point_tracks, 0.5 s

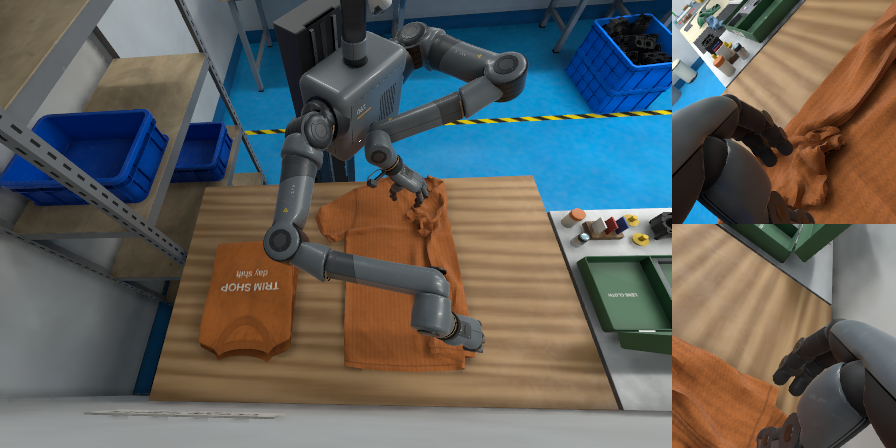R 302 274 772, 4 47 88, 98 15 -12, 41, tips 17 18 124, 26 75 125, 6 76 125, -15 76 121. L 224 -78 975, 7 47 88, -96 -21 19, 54, tips 17 -12 124, 27 -82 125, 6 -82 125, -16 -82 121. Base. Camera 957, -8 -48 -87
0: (470.4, 322.6, 0.666)
1: (441.4, 328.6, 0.776)
2: (466.1, 333.2, 0.768)
3: (0.017, 0.018, 0.124)
4: (0.026, 0.075, 0.125)
5: (0.006, 0.076, 0.125)
6: (-0.015, 0.076, 0.121)
10: (410.4, 176.1, 0.869)
11: (393.2, 196.4, 0.981)
12: (416.3, 201.0, 0.968)
13: (0.017, -0.012, 0.124)
14: (0.027, -0.082, 0.125)
15: (0.006, -0.082, 0.125)
16: (-0.016, -0.082, 0.121)
base: (0.000, 0.000, 0.000)

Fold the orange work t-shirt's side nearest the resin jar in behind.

0: (454.1, 337.0, 0.686)
1: (431.1, 343.0, 0.795)
2: (456.3, 344.1, 0.787)
3: (0.017, 0.017, 0.124)
4: (0.026, 0.076, 0.125)
5: (0.006, 0.077, 0.125)
6: (-0.015, 0.077, 0.121)
10: (415.7, 183.1, 0.896)
11: (399.7, 203.8, 1.008)
12: (424.2, 205.3, 0.993)
13: (0.017, -0.009, 0.124)
14: (0.027, -0.085, 0.125)
15: (0.006, -0.084, 0.125)
16: (-0.016, -0.086, 0.121)
